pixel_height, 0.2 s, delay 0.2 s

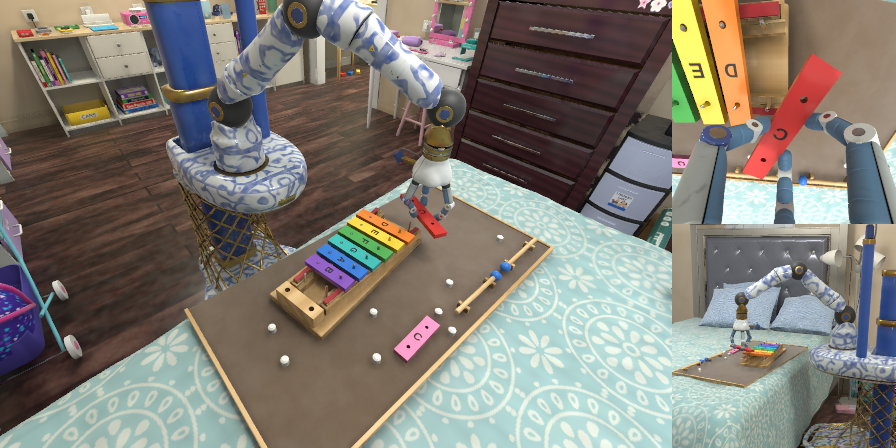R 224 479 634, 1 100 0, 95 -1 31, 47, tips 0 -26 147, 30 17 146, -29 18 147. Base. Camera 597, 1 64 77, 100 -1 0

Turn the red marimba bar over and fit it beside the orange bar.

R401203117499448500485t500511496i497493498m505492498 B500500500
